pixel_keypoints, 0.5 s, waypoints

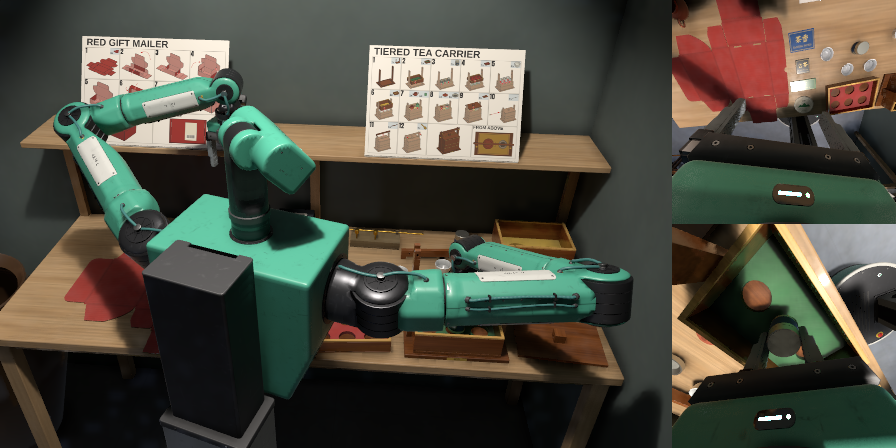R 314 242 1487, -1 84 54, -56 44 -70, 43. L -259 -150 1474, -1 84 55, 93 20 -30, 110. Base. Camera 1868, 1 -84 -55

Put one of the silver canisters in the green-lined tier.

R625583501622630499614647503 L394347500421419500377405500 B500500500
